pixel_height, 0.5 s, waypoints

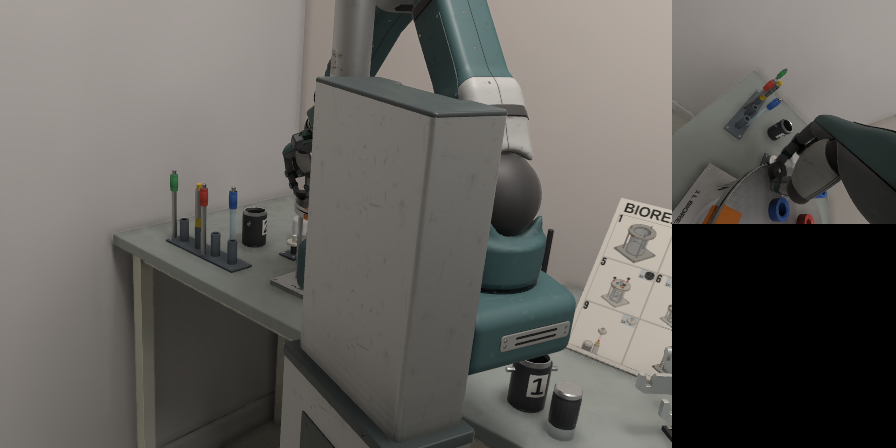R -43 393 1354, 12 99 9, -60 0 80, 7, tips 9 31 124, 17 61 125, 6 45 63. Base. Camera 596, 2 32 95, 100 -7 0

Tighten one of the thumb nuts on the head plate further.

R302189205489536522493t515539480i505466482m500500500 B500500500
